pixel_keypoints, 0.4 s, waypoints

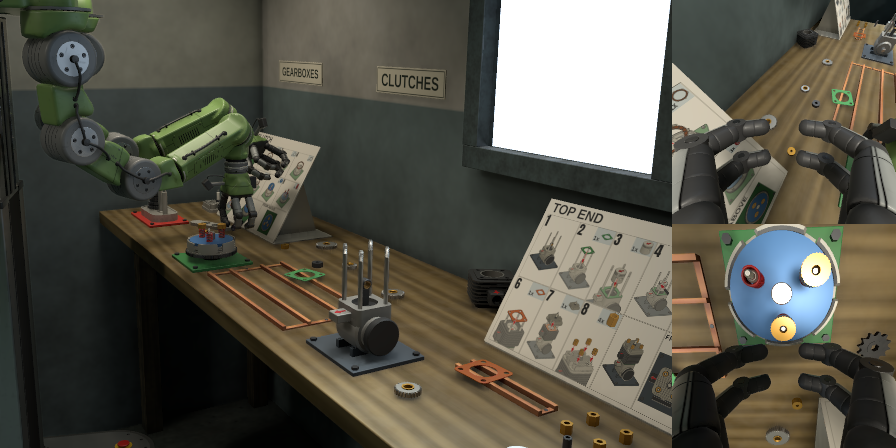R -256 12 1963, -1 97 23, -50 -21 84, 30, tips 18 -23 131, 18 23 131, -18 23 131, -18 -23 130. L -158 -137 2067, 67 68 -29, -54 19 -82, 28, tips 19 22 131, 18 -22 130, -18 -22 131, -18 21 130. Base. Camera 548, 1 -97 -23

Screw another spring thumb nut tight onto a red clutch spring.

R396438499402508502392504496t500501500i500499500m500499500r500501500 L414381500435425498448422502t500500500i500500500m500500500r500500500 B500500500
